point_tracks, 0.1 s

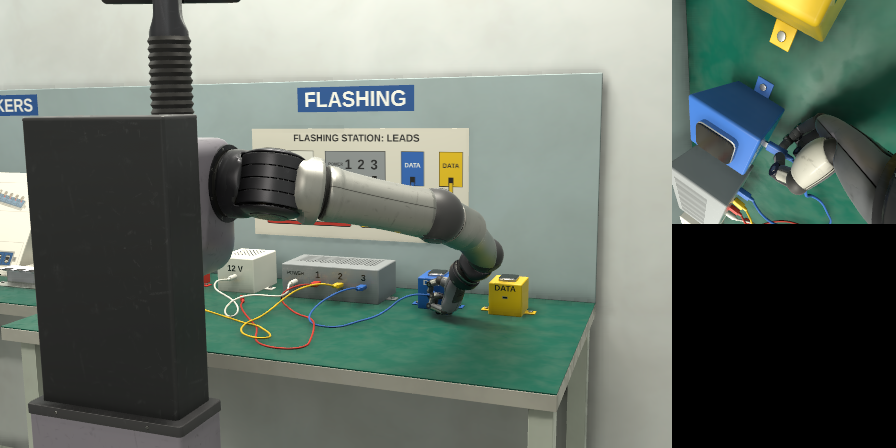R 195 153 1723, -67 0 74, 12 99 11, 0, tips 14 30 91, 16 46 91, 5 37 54, -8 32 49. Base. Camera 452, -2 -99 -15
0: (470.9, 298.5, 1.634)
1: (425.8, 289.9, 1.722)
2: (426.8, 299.0, 1.724)
3: (0.014, 0.030, 0.091)
4: (0.016, 0.046, 0.091)
5: (0.005, 0.037, 0.054)
6: (-0.008, 0.032, 0.049)
base: (0.000, 0.000, 0.000)

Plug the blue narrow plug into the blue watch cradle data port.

0: (471.4, 296.3, 1.642)
1: (426.5, 288.3, 1.730)
2: (427.4, 297.4, 1.732)
3: (0.018, 0.053, 0.073)
4: (0.021, 0.026, 0.074)
